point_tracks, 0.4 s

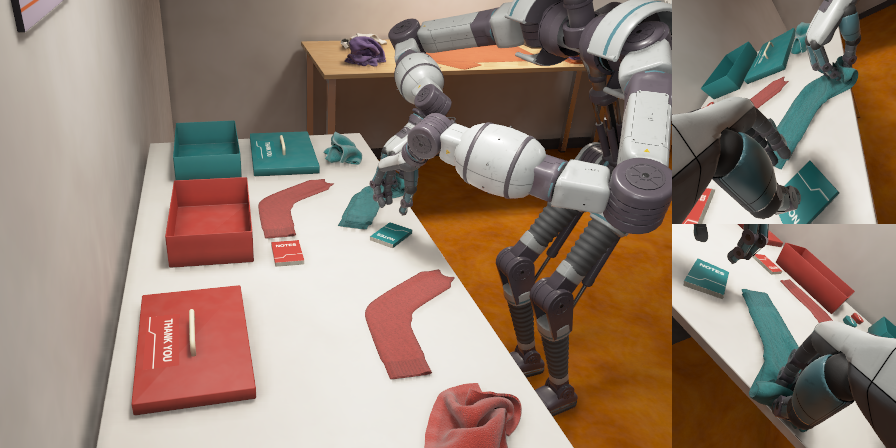R 182 -131 1859, -5 89 46, -87 18 -45, 6, tips 22 45 153, 30 71 155, 5 71 154. L 151 -54 1593, -3 88 47, 62 39 -68, 41, tips 21 -28 154, 30 -88 155, 6 -89 155. Base. Camera 789, 2 -88 -47
0: (399.9, 141.4, 1.804)
1: (399.6, 178.7, 1.865)
2: (392.3, 180.0, 1.853)
3: (0.022, 0.045, 0.153)
4: (0.030, 0.071, 0.155)
5: (0.005, 0.071, 0.154)
10: (397.6, 158.5, 1.536)
11: (402.2, 206.4, 1.572)
12: (385.9, 197.8, 1.613)
13: (0.021, -0.028, 0.154)
14: (0.030, -0.088, 0.155)
15: (0.006, -0.089, 0.155)
base: (0.000, 0.000, 0.000)

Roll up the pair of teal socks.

0: (386.5, 143.8, 1.783)
1: (395.9, 177.2, 1.854)
2: (390.4, 180.1, 1.848)
3: (0.023, 0.057, 0.149)
4: (0.030, 0.062, 0.152)
5: (0.006, 0.067, 0.153)
10: (397.6, 158.4, 1.535)
11: (402.2, 206.3, 1.572)
12: (385.8, 197.7, 1.613)
